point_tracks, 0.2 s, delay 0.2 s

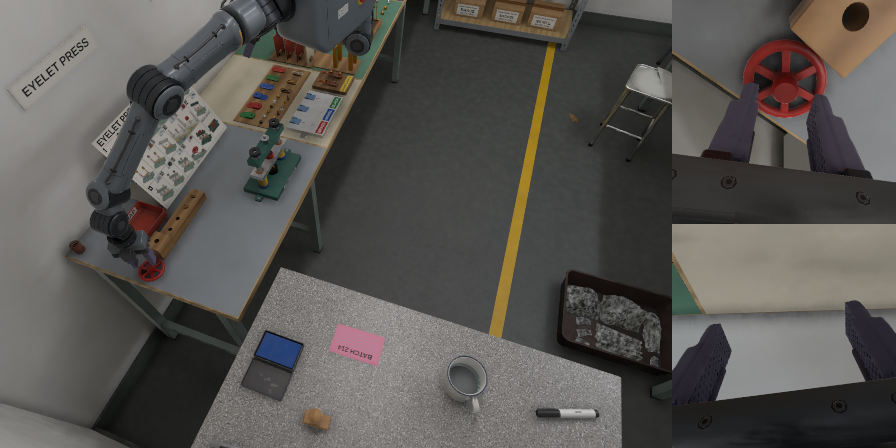R -339 -708 1647, -44 42 80, -16 83 -53, 94. L -570 110 1229, 3 56 83, 99 -16 7, 41. Base. Camera 1919, -4 -56 -83
0: (258.5, 20.4, 1.552)
1: (253.5, 36.3, 1.677)
2: (245.8, 53.7, 1.617)
10: (124.4, 238.7, 1.129)
11: (153.3, 258.4, 1.231)
12: (132.3, 261.7, 1.226)
base: (0.000, 0.000, 0.000)

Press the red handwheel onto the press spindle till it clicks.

0: (258.6, 20.4, 1.552)
1: (253.6, 36.2, 1.677)
2: (245.9, 53.6, 1.617)
10: (130.2, 245.3, 1.159)
11: (157.9, 264.1, 1.260)
12: (137.4, 267.4, 1.256)
